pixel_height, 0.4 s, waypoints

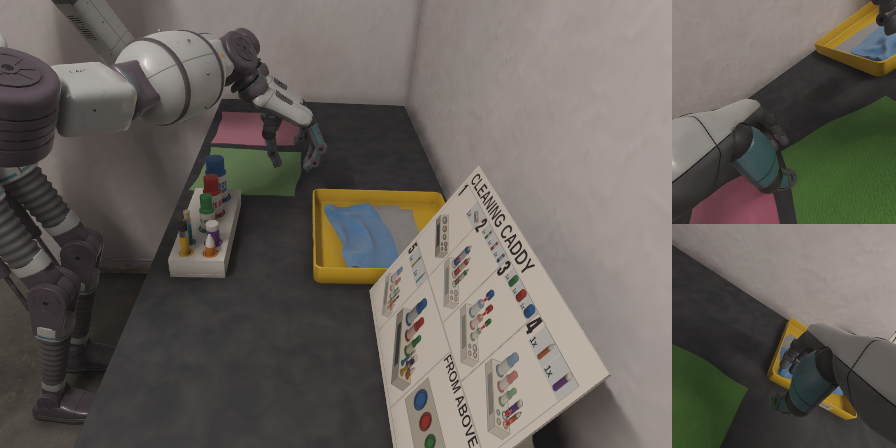R -68 494 1029, 3 100 1, 100 -3 2, 47, tips 22 25 153, 30 92 155, 6 92 154. L -106 558 1292, 0 100 1, -100 0 -5, 46, tips 21 -25 153, 30 -91 154, 6 -91 154. Base. Camera 611, 3 54 84, 100 -6 0

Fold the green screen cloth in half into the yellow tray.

R280160090501498503501t500499500i500500500m500500500 L284141042500500500501t500500500i500500500m500500500 B500500500
